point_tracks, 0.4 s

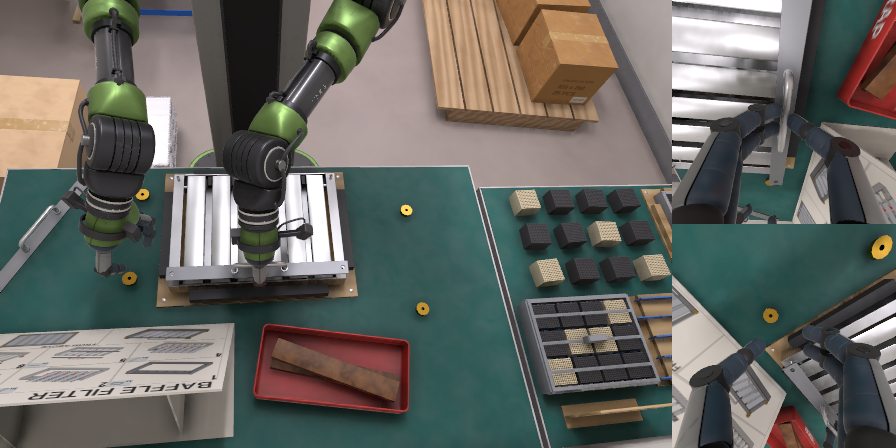R -353 49 805, -14 45 88, 39 -79 47, 41, tips 0 -29 146, 12 29 147, -12 29 147. L -136 71 834, -14 45 88, 10 89 -44, 4, tips 0 11 145, 12 -10 146, -12 -10 146. Base. Camera 877, 14 -45 -88
0: (109.3, 219.8, 0.699)
1: (118.4, 266.5, 0.791)
2: (139.6, 237.2, 0.819)
3: (0.000, -0.029, 0.146)
4: (0.012, 0.029, 0.147)
5: (-0.012, 0.029, 0.147)
10: (257.9, 234.1, 0.728)
11: (258.4, 269.1, 0.828)
12: (258.1, 256.7, 0.839)
13: (0.000, 0.011, 0.145)
14: (0.012, -0.010, 0.146)
15: (-0.012, -0.010, 0.146)
base: (0.000, 0.000, 0.000)

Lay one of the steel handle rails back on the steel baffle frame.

0: (49.8, 196.9, 0.709)
1: (63.8, 234.8, 0.808)
2: (90.0, 227.3, 0.821)
3: (0.000, -0.020, 0.145)
4: (0.012, 0.021, 0.146)
5: (-0.012, 0.021, 0.146)
10: (258.5, 236.3, 0.735)
11: (258.6, 269.7, 0.836)
12: (258.1, 259.3, 0.845)
13: (0.000, 0.002, 0.141)
14: (0.012, -0.002, 0.143)
15: (-0.012, -0.003, 0.143)
